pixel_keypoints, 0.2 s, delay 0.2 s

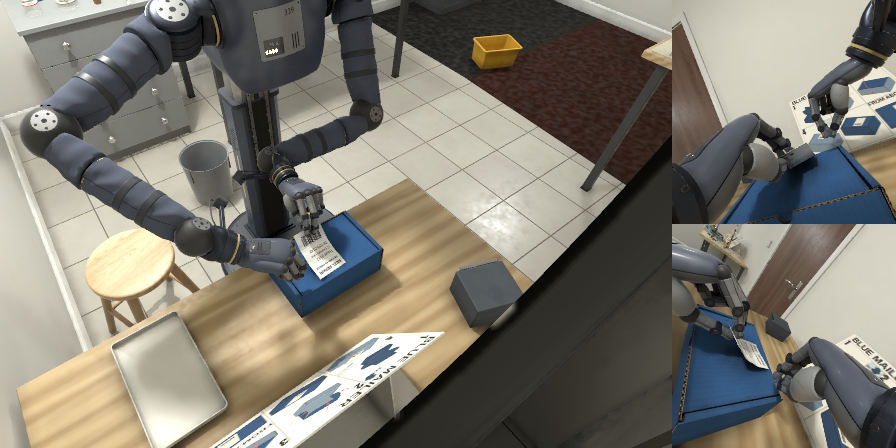R -87 101 900, 37 59 72, 93 -25 -27, 0, tips 15 42 124, 24 51 125, 6 50 125, -10 42 60, -22 40 54. L -62 15 968, 31 95 -1, -48 17 86, 0, tips 15 -40 123, 23 -53 125, 6 -52 124, -10 -43 56, -22 -42 51. Base. Camera 1665, 1 -65 -76

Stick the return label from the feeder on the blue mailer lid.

R430522500t500503499i499499500m500499499r500500500l501501500 L461434510473511507476509506t500494498i499503499m500502499r500500500l501501501 B500500500
